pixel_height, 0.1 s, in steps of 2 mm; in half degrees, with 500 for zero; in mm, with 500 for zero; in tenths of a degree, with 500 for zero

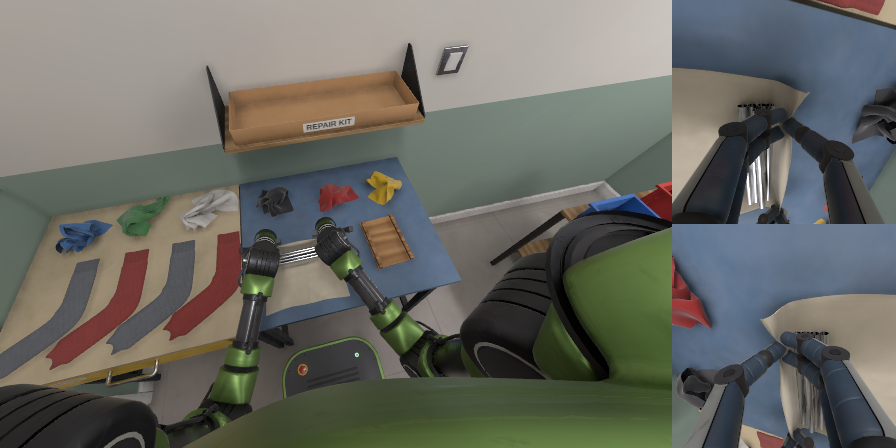R -38 774 416, -7 95 30, 21 30 -93, 0, tips 0 -7 146, 12 5 147, -12 4 147. L -220 774 372, -8 95 29, -21 -30 93, 0, tips 0 7 146, 12 -5 147, -12 -5 147. Base. Camera 1604, 0 85 53, 100 0 0

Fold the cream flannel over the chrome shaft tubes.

R325240415512500503500t500518491i500486494m500487494 L273251415512500502500t500480490i500515493m500515493 B500500500
